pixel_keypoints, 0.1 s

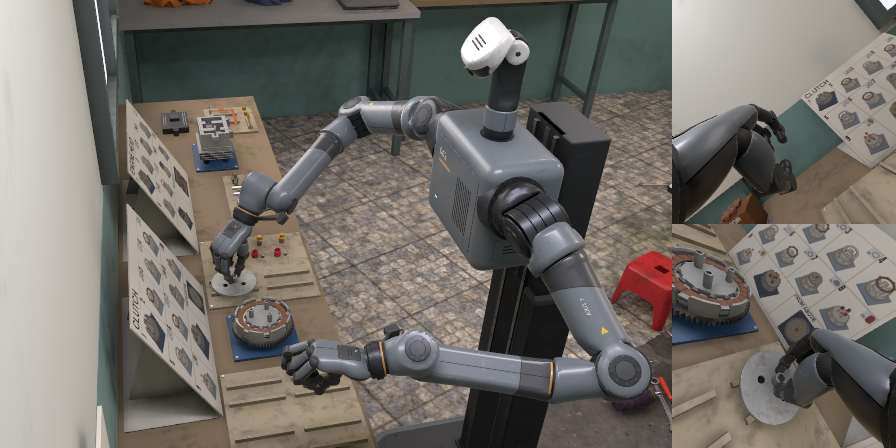R -252 124 1817, -3 84 54, -69 37 -62, 3, tips 15 33 123, 25 59 124, 6 44 69, -13 40 61. L -70 276 1308, -68 63 37, 73 54 42, 13, tips 17 -26 108, 26 -67 110, 6 -44 75, -13 -40 67. Base. Camera 1154, 4 -83 -55

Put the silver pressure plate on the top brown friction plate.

R395512499399571498394575500t504515495i499486494m500500498r500500498 L506674500t500500500i500500500m500500500r500500499
